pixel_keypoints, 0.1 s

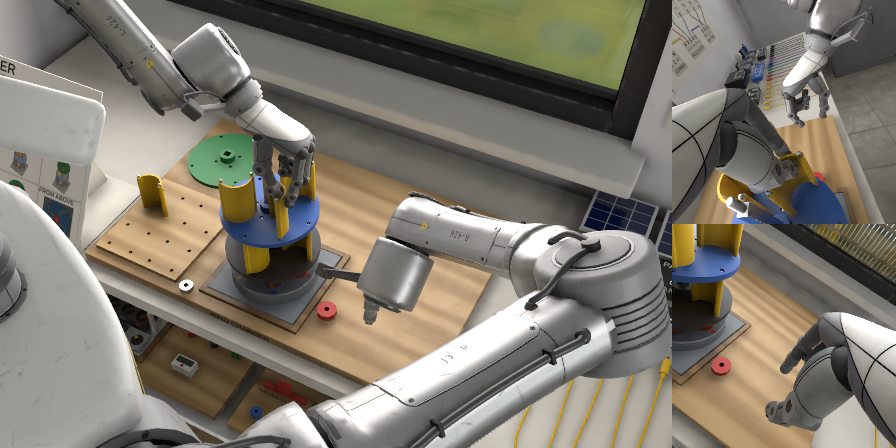R 58 117 1207, -16 64 75, 33 -68 66, 23, tips 14 24 134, 16 78 136, 7 46 80, -11 43 71. L -75 -38 1201, 1 86 52, -97 -12 21, 0, tips 17 -42 134, 18 -56 135, 7 -48 68, -11 -46 60. Camera 1086, 0 -70 -72

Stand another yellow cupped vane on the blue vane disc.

R555542500534629501541601499t500499500i500500500m500500500r500500500 L446355503t501488496i502511496m500500500r500500500
